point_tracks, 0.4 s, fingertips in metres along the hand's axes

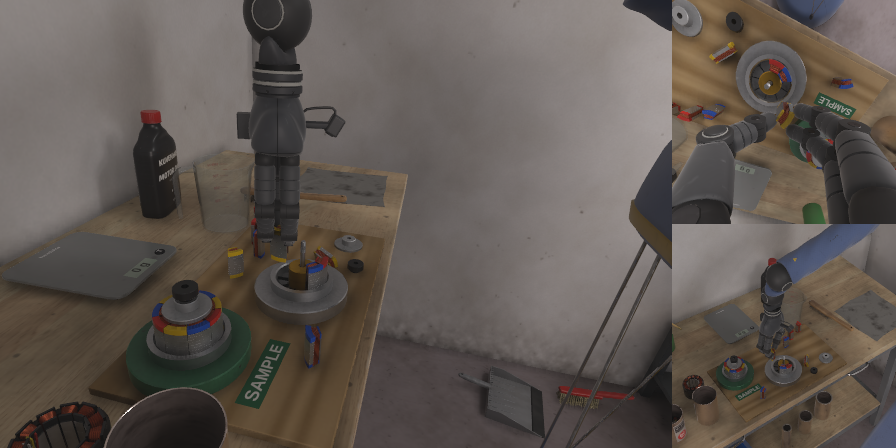R -82 1 558, -6 91 42, 12 42 -90, 16, tips 0 -21 176, 15 21 178, -15 14 177. Camera 399, 7 -90 -43
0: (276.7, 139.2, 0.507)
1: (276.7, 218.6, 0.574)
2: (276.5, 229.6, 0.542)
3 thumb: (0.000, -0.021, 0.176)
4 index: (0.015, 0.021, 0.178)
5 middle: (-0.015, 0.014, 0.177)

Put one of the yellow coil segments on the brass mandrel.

0: (295.2, 144.9, 0.507)
1: (291.7, 226.2, 0.566)
2: (297.8, 232.5, 0.549)
3 thumb: (0.000, -0.018, 0.175)
4 index: (0.015, 0.015, 0.177)
5 middle: (-0.015, 0.015, 0.177)
